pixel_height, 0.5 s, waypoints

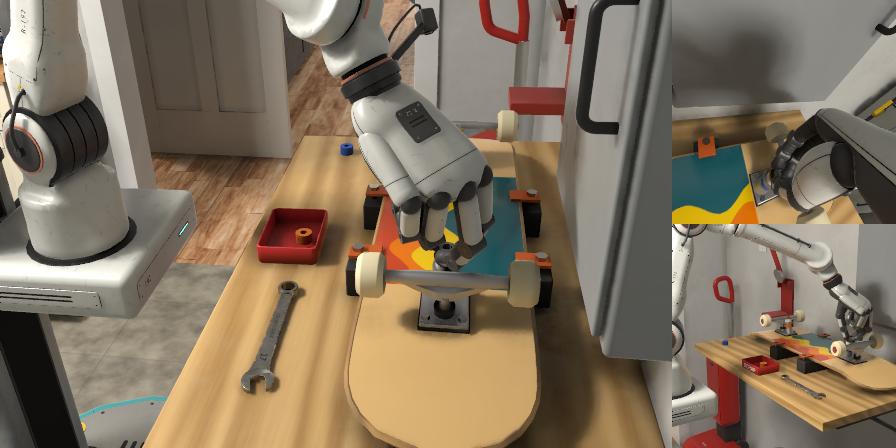R 106 431 699, 8 98 17, 59 9 -80, 5, tips 21 54 176, 34 81 177, 8 79 176, -15 61 79, -31 60 72. Base. Camera 573, -2 50 87, 100 4 0

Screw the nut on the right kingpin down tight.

R445242141499521506495t503519493i498492497m500493497r500500500l501500500 B500500500
